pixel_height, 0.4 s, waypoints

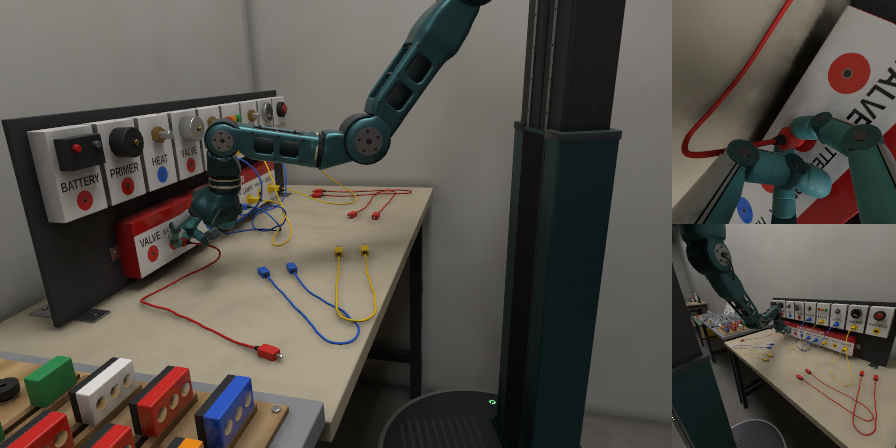R -324 312 914, -69 70 21, -67 -72 20, 22, tips 0 27 114, 14 8 150, -13 8 150. Base. Camera 372, -1 30 95, 100 5 0

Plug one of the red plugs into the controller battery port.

R186242060500500501485t500500499i482490489m518489489 B501500499
